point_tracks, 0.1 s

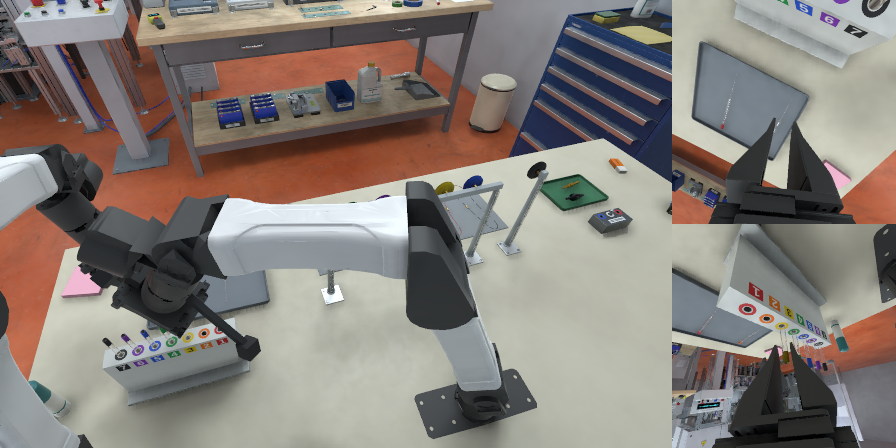R -237 156 546, -51 46 72, -31 69 -65, 16. L -354 111 640, 24 66 71, -86 49 -16, 22. Camera 647, 0 -70 -72
0: (199.2, 301.4, 0.459)
1: (187.4, 314.6, 0.558)
2: (173.4, 335.4, 0.535)
10: (89.1, 243.6, 0.555)
11: (126.9, 290.8, 0.637)
12: (149.1, 278.6, 0.644)

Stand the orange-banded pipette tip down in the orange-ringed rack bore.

0: (198.9, 293.8, 0.450)
1: (187.5, 307.7, 0.551)
2: (170.7, 332.0, 0.522)
10: (97.1, 242.6, 0.567)
11: (130.1, 289.0, 0.650)
12: (152.6, 278.4, 0.656)
